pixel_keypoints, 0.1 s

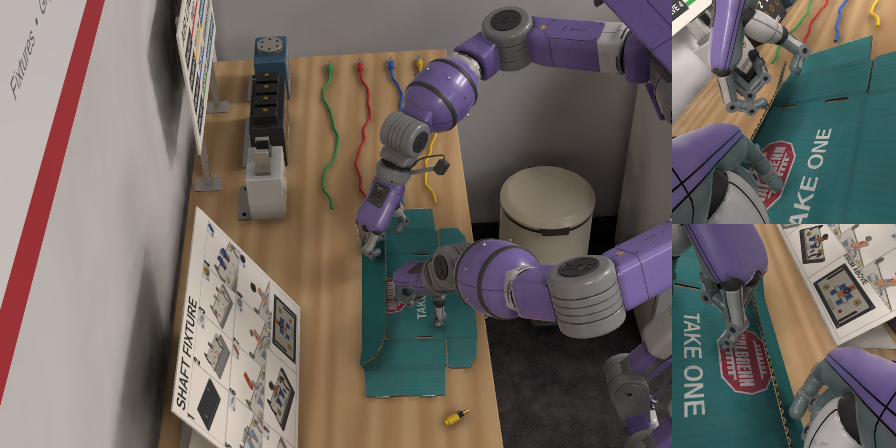R 96 39 2089, 15 65 75, -64 64 -42, 30, tips 15 15 108, 16 76 109, 6 44 74, -10 40 66. L 151 150 1994, 6 73 68, 67 48 -57, 48, tips 14 -4 123, 15 -90 124, 6 -43 75, -10 -41 66. Base. Camera 1498, -6 -73 -68

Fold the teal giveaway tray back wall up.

R533464500549514500535538501t500500500i501492500m500499500r500500500 L582567506594648508572626503t500488500i499499500m500500500r500500500 B500500500
